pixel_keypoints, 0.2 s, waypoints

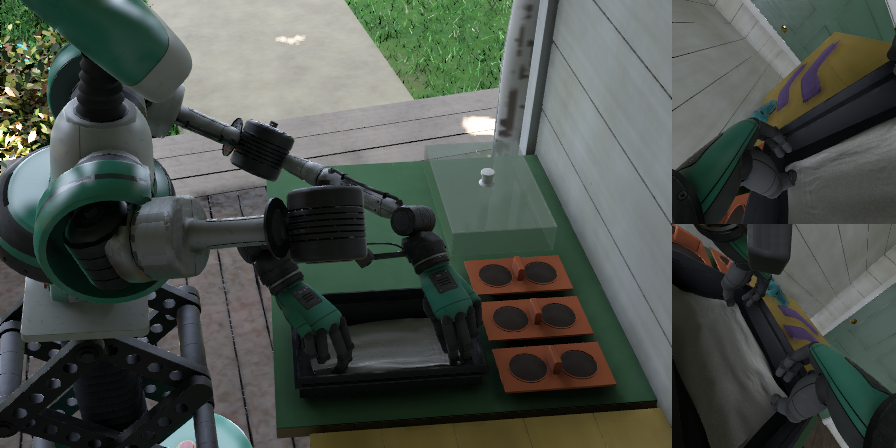R -9 219 1388, 14 90 41, 68 21 -70, 26, tips 15 26 124, 24 67 126, 6 67 126, -10 40 65, -22 39 58. L 187 206 1401, 21 90 38, -32 -30 90, 26, tips 15 -27 124, 24 -67 125, 6 -67 125, -10 -40 64, -21 -39 59. Base. Camera 1856, -1 -79 -61

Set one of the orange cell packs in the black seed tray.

R491586481489673487510691486t500500500i500500500m500500500r500500501l500500501 L607567486609652492621673493t499500500i500500500m500500500r500500501l500500500 B500499500
